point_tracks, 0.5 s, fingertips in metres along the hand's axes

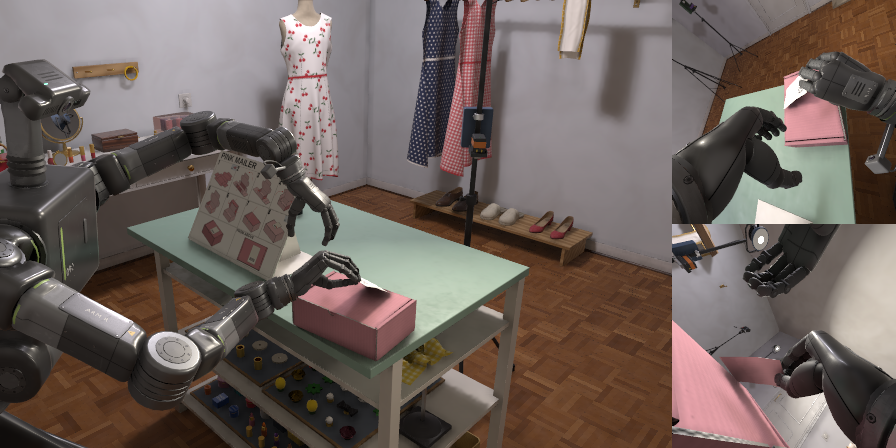R 39 117 1239, 94 28 21, 29 -96 -1, 0, tips 15 39 124, 21 51 125, 3 49 124, -13 47 121, -28 49 110. L -64 28 1331, -14 90 41, -96 -22 15, 68, tips 15 -5 125, 21 -88 125, 4 -88 125, -13 -89 122, -27 -89 109. Base. Camera 1516, 0 -93 -37
0: (300.6, 261.5, 1.215)
1: (351.3, 280.5, 1.239)
2: (353.9, 271.7, 1.239)
3 thumb: (0.015, 0.039, 0.124)
4 index: (0.021, 0.051, 0.125)
5 middle: (0.003, 0.049, 0.124)
6 ring: (-0.013, 0.047, 0.121)
7 little: (-0.028, 0.049, 0.110)
10: (314.0, 187.4, 1.282)
11: (290.0, 230.6, 1.337)
12: (325.8, 238.8, 1.324)
13 thumb: (0.015, -0.005, 0.125)
14 index: (0.021, -0.088, 0.125)
15 middle: (0.004, -0.088, 0.125)
16 ring: (-0.013, -0.089, 0.122)
17 little: (-0.027, -0.089, 0.109)
base: (0.000, 0.000, 0.000)

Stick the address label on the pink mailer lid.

0: (295.5, 276.4, 1.211)
1: (346.3, 295.1, 1.236)
2: (348.9, 286.4, 1.236)
3 thumb: (0.015, 0.045, 0.122)
4 index: (0.020, 0.046, 0.123)
5 middle: (0.004, 0.045, 0.122)
7 little: (-0.028, 0.048, 0.110)
10: (332.5, 190.4, 1.278)
11: (303.9, 230.0, 1.337)
12: (338.3, 242.5, 1.321)
13 thumb: (0.015, -0.005, 0.124)
17 little: (-0.027, -0.090, 0.109)
